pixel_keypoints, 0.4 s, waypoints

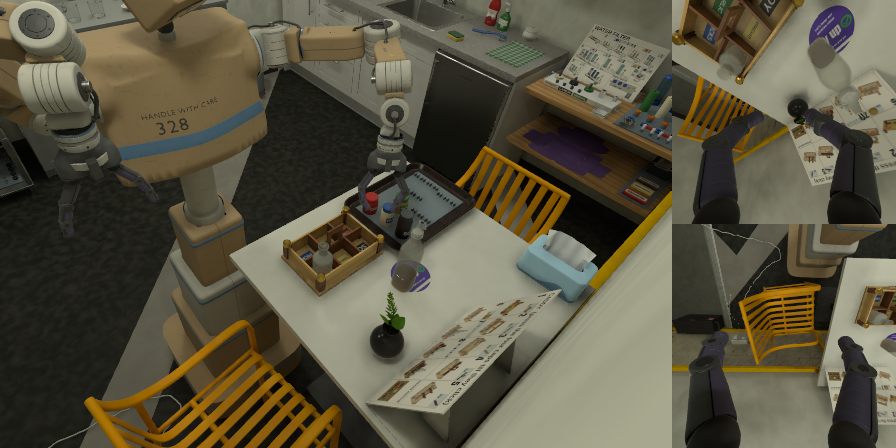R -398 -22 739, -6 69 72, 77 -43 48, 126, tips 0 -74 146, 0 74 147. L 111 -45 1041, -9 89 45, 100 10 1, 48, tips 0 32 146, 0 -32 147. Base. Camera 1947, 6 -69 -72

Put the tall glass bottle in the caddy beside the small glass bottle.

R252398500i500500500 L588395501594468497565463497t500500500i500500500 B500500500
